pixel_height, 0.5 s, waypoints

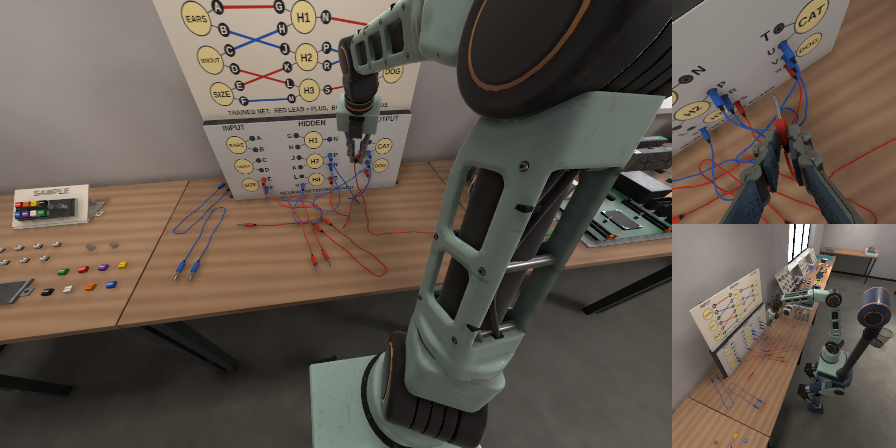R 61 351 598, 6 93 37, 98 1 -19, 13. Base. Head -7 47. Camera 592, 0 73 68, 100 0 0

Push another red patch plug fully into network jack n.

R332145249500464500487 E500500
